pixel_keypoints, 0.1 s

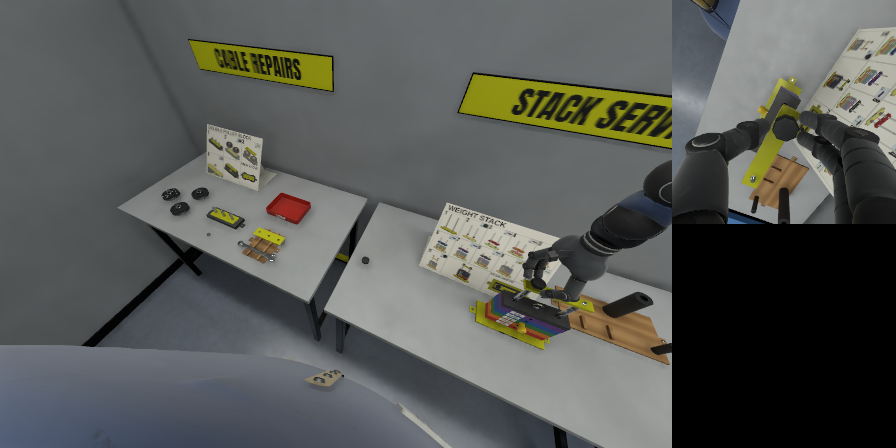R 585 167 638, 0 66 75, 3 -75 66, 37, tips 0 -30 177, 15 29 178, -15 29 179. Base. Camera 881, -1 -66 -75

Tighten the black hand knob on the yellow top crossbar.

R737552500714601497693571502t500500500i500501500m500500500 B500500500
